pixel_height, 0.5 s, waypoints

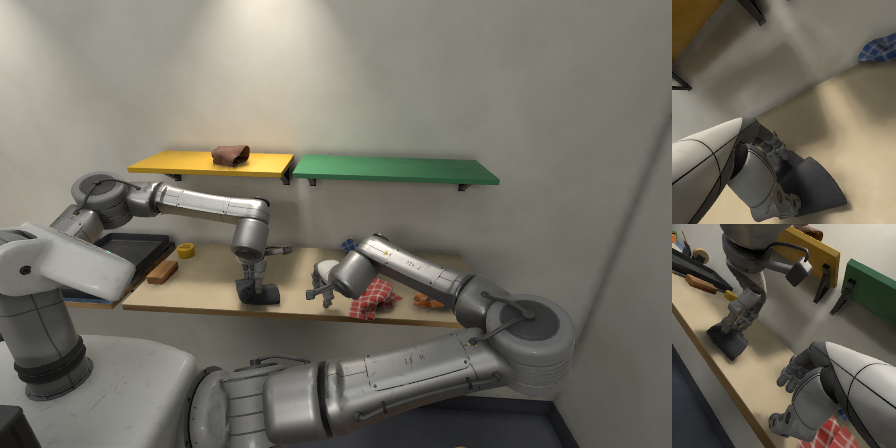R -26 553 743, -9 95 29, -30 -31 90, 38, tips 14 24 134, 25 78 136, 6 78 135, -11 79 131. L -211 563 812, -1 100 6, 31 6 -95, 50, tips 13 -18 134, 25 -83 136, 7 -84 135, -12 -84 131. Base. Camera 622, 1 42 91, 100 -2 0

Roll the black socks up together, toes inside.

R321294068500500500499t500501500i500500500m500500500 L257280065499500500501t500500500i500499500m500500500r500500500 B500500500
